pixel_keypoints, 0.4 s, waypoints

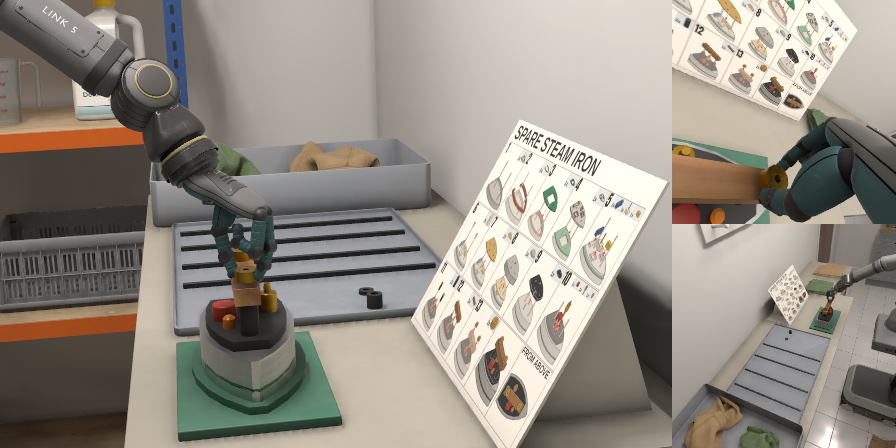R -98 49 1139, 3 97 25, 90 8 -43, 10, tips 13 24 104, 13 55 105, 5 38 53. Base. Camera 467, -4 -97 -24

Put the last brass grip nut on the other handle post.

R402403502409562503411569498t503513496i502488497m500500500 B500500500
